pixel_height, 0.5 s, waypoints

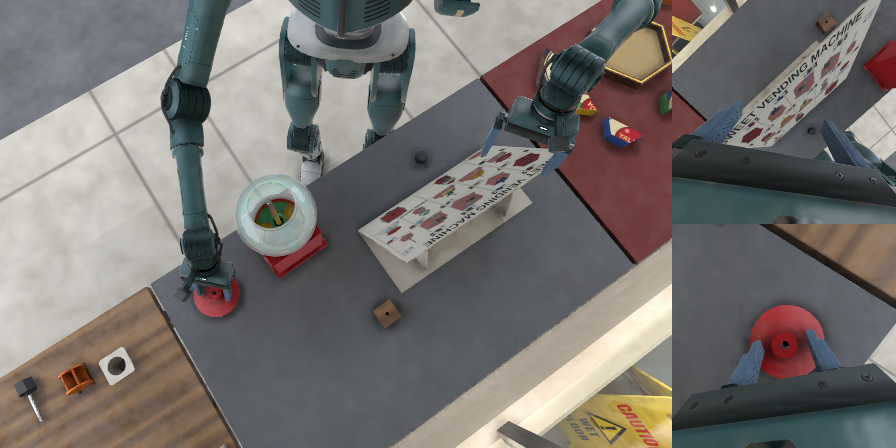R -296 1108 104, -7 92 -39, -98 1 19, 60. L 346 823 333, -11 94 -31, -93 1 36, 110. Base. Camera 1145, 0 97 24, 100 0 0

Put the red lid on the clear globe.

R213292037500500500441 L516158322 B500500500
